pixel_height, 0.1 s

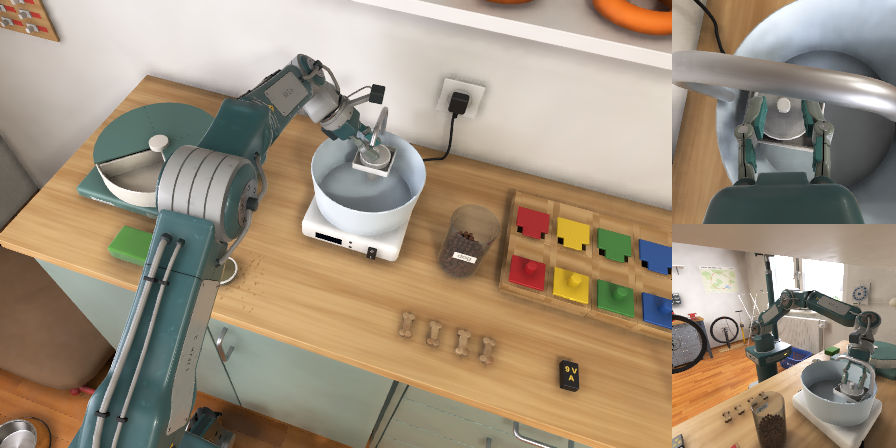R 102 671 675, 71 70 -8, -11 0 -99, 30. Base. Camera 806, 3 81 59, 100 -4 0

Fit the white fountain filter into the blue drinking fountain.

R369143143500500500500 B500500500
